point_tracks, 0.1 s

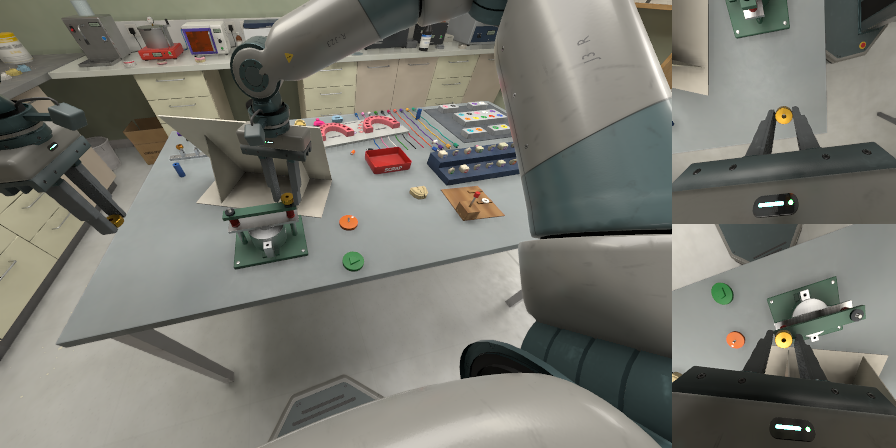R -117 -64 534, 0 67 74, -98 -16 14, 40. L -438 -7 436, -1 67 74, 22 72 -65, 31. Camera 502, 0 -67 -74
0: (276.5, 150.2, 0.445)
1: (298.2, 197.9, 0.530)
2: (274.3, 194.3, 0.538)
10: (52.7, 166.1, 0.347)
11: (104.0, 228.9, 0.419)
12: (115.5, 210.2, 0.453)

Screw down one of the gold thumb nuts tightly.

0: (276.3, 150.2, 0.445)
1: (297.7, 192.2, 0.544)
2: (273.9, 200.2, 0.524)
10: (52.3, 166.1, 0.347)
11: (104.7, 227.2, 0.422)
12: (114.4, 211.6, 0.450)
